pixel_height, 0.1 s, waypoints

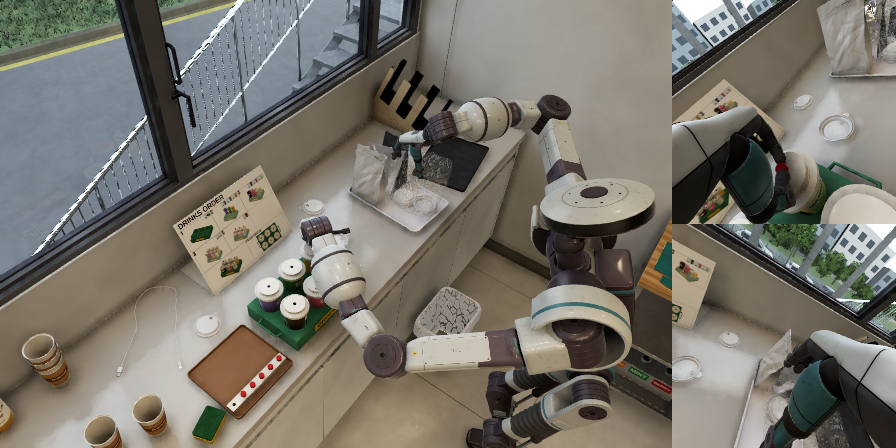R 277 1239 1542, 0 100 0, -57 0 82, 116, tips 21 -10 153, 30 126 155, 6 126 155. L -63 1421 1300, -1 100 6, 33 6 -94, 4, tips 24 -40 133, 27 -73 135, 9 -56 79. Base. Camera 1579, 1 71 71, 100 -1 0

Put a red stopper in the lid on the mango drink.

R407163339500501500499t500500500i500500500m500500500 L312247150500499500496t502489496i502509496m500500500 B500500500
